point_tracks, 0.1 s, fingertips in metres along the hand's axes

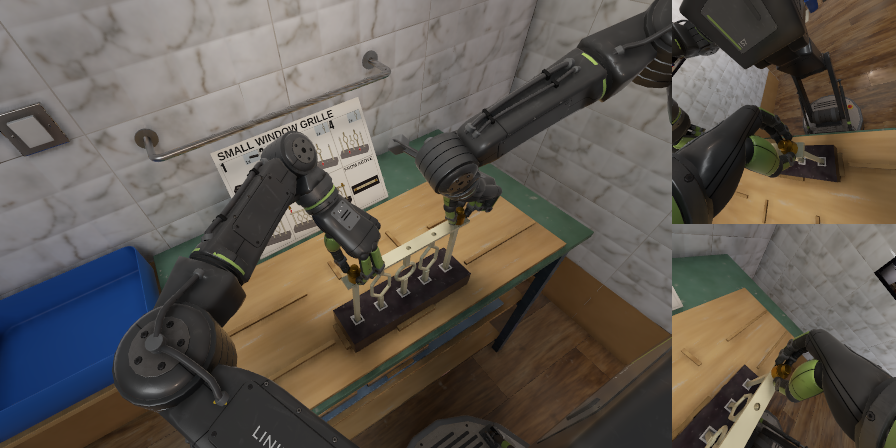R 235 -19 652, 9 65 75, 74 -55 38, 17, tips 14 31 124, 24 62 125, 6 64 125, -10 43 56, -22 42 51. L 31 81 587, 10 67 73, -84 -34 43, 17, tips 15 -31 124, 24 -63 125, 5 -63 125, -10 -43 56, -22 -42 51. Base. Camera 731, -10 -66 -74
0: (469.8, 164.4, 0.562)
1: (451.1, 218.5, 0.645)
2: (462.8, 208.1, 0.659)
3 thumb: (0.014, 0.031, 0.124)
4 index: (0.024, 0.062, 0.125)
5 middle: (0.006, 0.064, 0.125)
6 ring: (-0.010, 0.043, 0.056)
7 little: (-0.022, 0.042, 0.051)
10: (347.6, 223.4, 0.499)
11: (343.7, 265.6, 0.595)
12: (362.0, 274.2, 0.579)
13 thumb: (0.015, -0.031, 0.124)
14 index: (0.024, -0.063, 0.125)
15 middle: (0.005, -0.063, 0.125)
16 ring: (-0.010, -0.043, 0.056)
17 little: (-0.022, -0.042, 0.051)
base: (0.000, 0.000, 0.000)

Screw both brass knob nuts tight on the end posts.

0: (469.6, 164.5, 0.562)
1: (450.3, 218.9, 0.645)
2: (463.5, 208.0, 0.660)
3 thumb: (0.014, 0.028, 0.124)
4 index: (0.024, 0.065, 0.125)
5 middle: (0.005, 0.066, 0.125)
7 little: (-0.021, 0.042, 0.051)
10: (348.3, 223.0, 0.496)
11: (343.2, 264.2, 0.594)
12: (362.9, 274.3, 0.577)
13 thumb: (0.015, -0.028, 0.124)
14 index: (0.024, -0.066, 0.125)
15 middle: (0.006, -0.066, 0.125)
17 little: (-0.021, -0.042, 0.051)
